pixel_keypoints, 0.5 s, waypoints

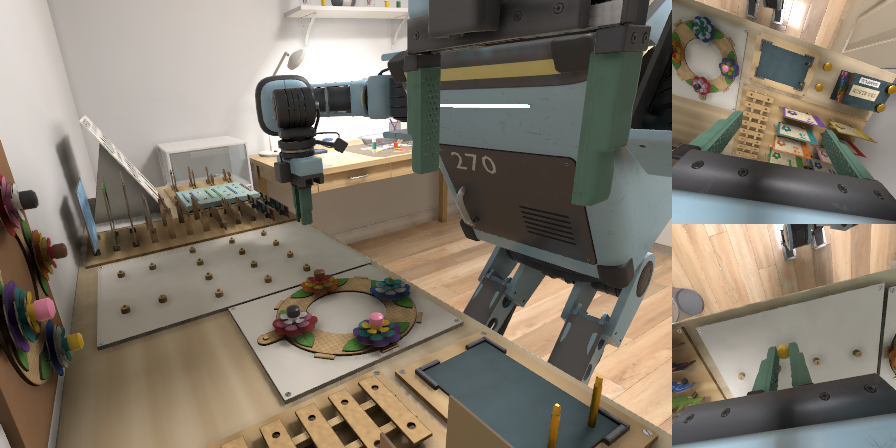R -63 -14 800, 7 94 32, 49 25 -84, 16. L 102 -37 260, 7 94 33, 55 24 -80, 110. Base. Camera 298, -7 -94 -33

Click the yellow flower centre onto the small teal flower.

R518416261518525269525531280 L668116499762440500584400500 B500500500
